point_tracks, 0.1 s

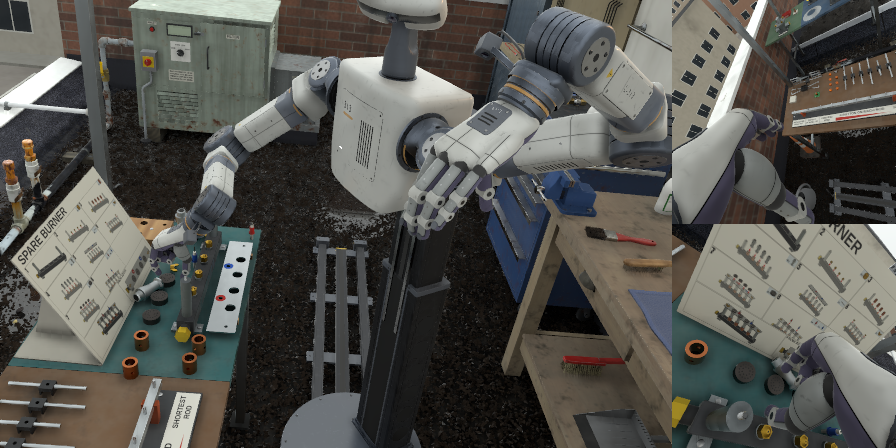R -388 115 1391, -10 85 51, -98 -17 9, 29, tips 14 17 124, 15 77 125, 7 43 74, -10 41 62, -22 39 57. L 136 -16 708, -10 85 51, 87 -18 47, 96, tips 15 12 123, 21 -106 124, 4 -106 125, -13 -107 122, -28 -104 102. Base. Camera 1832, 10 -85 -52
0: (167.4, 228.5, 1.329)
1: (179.6, 273.7, 1.388)
2: (159.8, 270.0, 1.393)
3: (0.014, 0.017, 0.124)
4: (0.015, 0.077, 0.125)
5: (0.007, 0.043, 0.074)
6: (-0.010, 0.041, 0.062)
7: (-0.022, 0.039, 0.057)
10: (471.0, 114.6, 0.646)
11: (485.3, 201.7, 0.735)
12: (409.8, 218.2, 0.681)
13: (0.015, 0.012, 0.123)
14: (0.021, -0.106, 0.124)
15: (0.004, -0.106, 0.125)
16: (-0.013, -0.107, 0.122)
17: (-0.028, -0.104, 0.102)
base: (0.000, 0.000, 0.000)

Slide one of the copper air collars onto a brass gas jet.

0: (151.6, 232.0, 1.298)
1: (165.3, 277.6, 1.359)
2: (144.4, 275.2, 1.359)
3: (0.015, 0.017, 0.124)
6: (-0.010, 0.041, 0.064)
7: (-0.021, 0.039, 0.059)
10: (471.1, 114.6, 0.646)
11: (485.4, 201.7, 0.734)
12: (409.8, 218.3, 0.680)
